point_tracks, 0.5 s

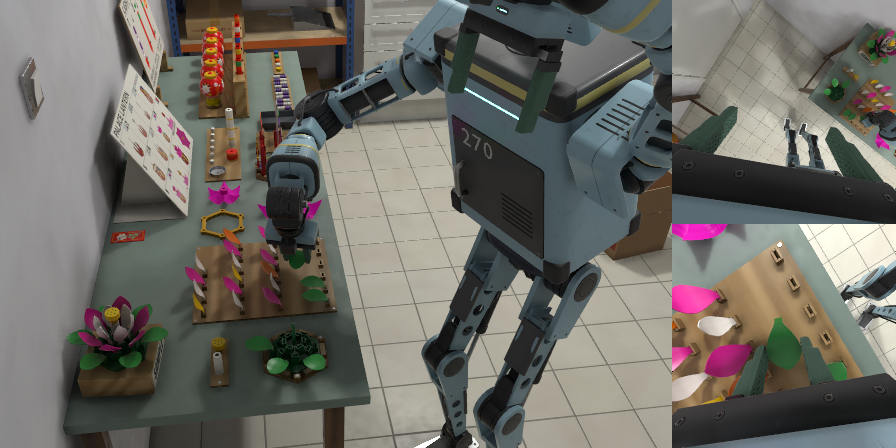R -90 75 1645, 7 57 82, 98 12 -17, 40. L 182 -144 831, -18 86 49, -52 -50 69, 110. Base. Camera 1084, 0 -81 -59
0: (289.7, 226.0, 1.546)
1: (283.7, 253.5, 1.650)
2: (308.8, 256.8, 1.640)
10: (520.8, -2.6, 0.773)
11: (454.3, 80.7, 0.876)
12: (529.0, 122.9, 0.786)
base: (0.000, 0.000, 0.000)

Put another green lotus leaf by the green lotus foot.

0: (302.4, 225.6, 1.506)
1: (289.2, 270.7, 1.570)
2: (307.4, 259.0, 1.603)
10: (521.5, -3.0, 0.773)
11: (454.8, 80.3, 0.876)
12: (529.6, 122.6, 0.786)
